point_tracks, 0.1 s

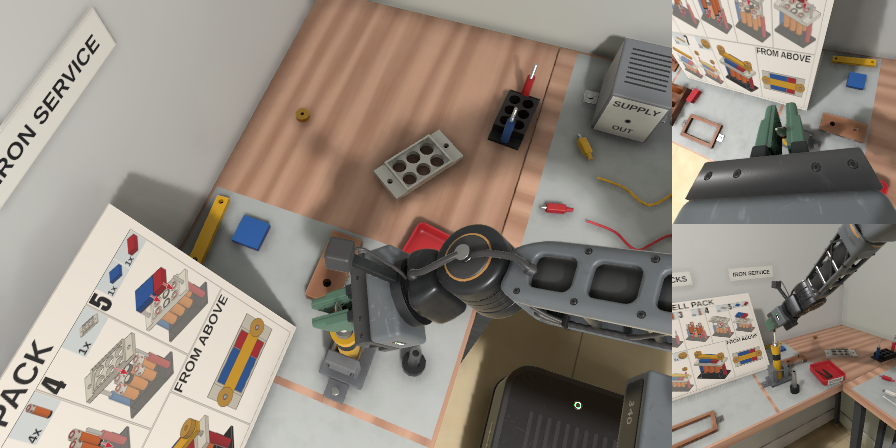R -6 101 615, -77 30 56, -5 -91 42, 10. Camera 828, -8 -41 -91
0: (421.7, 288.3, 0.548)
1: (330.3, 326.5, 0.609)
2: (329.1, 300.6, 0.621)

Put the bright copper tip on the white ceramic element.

0: (421.8, 288.4, 0.548)
1: (330.7, 335.5, 0.605)
2: (328.7, 292.1, 0.626)
